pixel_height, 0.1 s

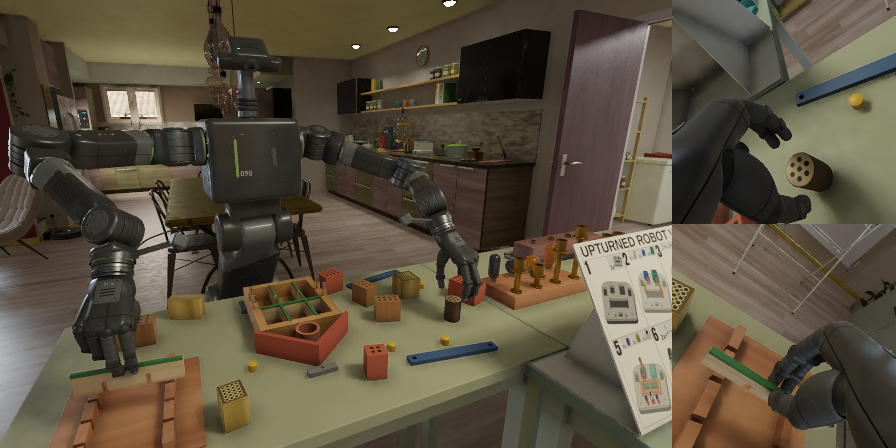R -332 357 494, 0 100 0, 30 0 -95, 1, tips 15 38 124, 24 55 126, 6 55 125, -10 41 58, -21 40 52. L 282 381 803, 0 100 0, -54 0 84, 58, tips 15 -10 125, 24 -83 126, 6 -83 125, -10 -40 66, -21 -39 60. Base. Camera 462, 0 26 97, 100 1 0

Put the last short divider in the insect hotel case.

R147330140500533500499t501510497i499495498m500495497r499501499l500501499 L453288081500500500501t500500500i500500500m500500500r500500500l500500500 B500500500
